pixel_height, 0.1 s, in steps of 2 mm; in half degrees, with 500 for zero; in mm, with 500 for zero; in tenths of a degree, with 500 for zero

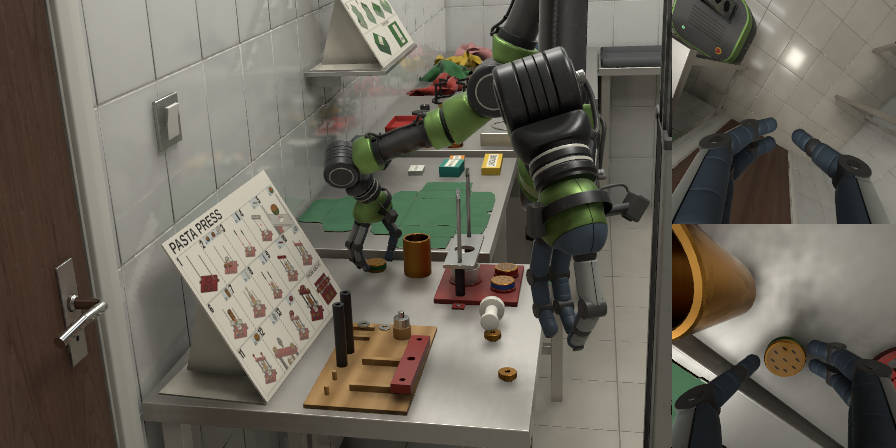R 37 716 1879, 0 100 0, -82 0 -57, 52, tips 0 -35 145, 12 34 146, -12 34 146. L 203 411 855, 0 100 0, 25 0 -97, 16, tips 0 17 146, 12 -16 146, -12 -16 146. Base. Camera 1522, -2 32 95, 100 7 0

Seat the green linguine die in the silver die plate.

R375259401500500500491t500505500i500495500m500495500 L567326555500500500501t500500500i500500500m500500500 B500500500
